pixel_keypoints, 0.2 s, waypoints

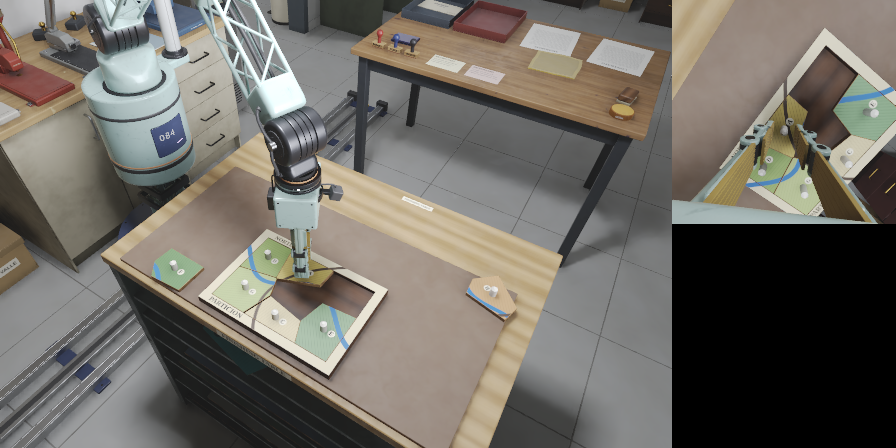R -76 83 1064, -1 70 71, -5 71 -70, 40. Base. Camera 882, 1 -70 -72

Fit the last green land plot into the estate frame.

R461487484465528486462559485 B500500500
